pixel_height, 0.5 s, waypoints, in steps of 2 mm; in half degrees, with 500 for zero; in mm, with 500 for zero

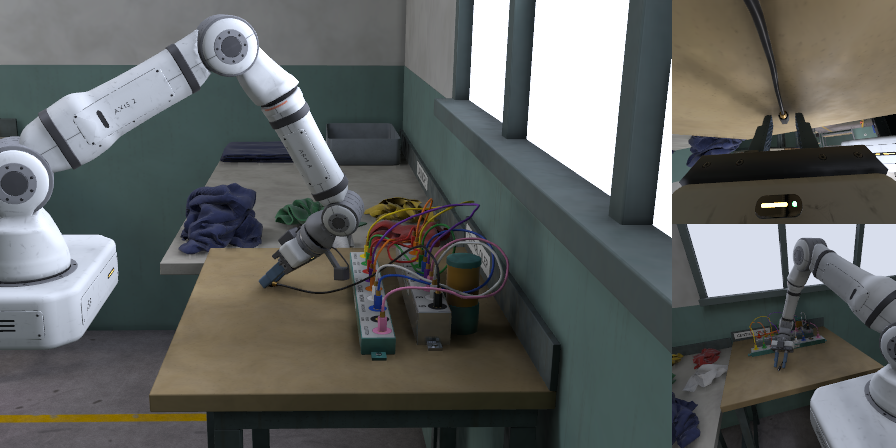R -126 542 1541, -63 70 34, -48 0 -88, 32. Camera 1420, 0 27 96, 100 0 0

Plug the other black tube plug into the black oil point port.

R271278438500500500468
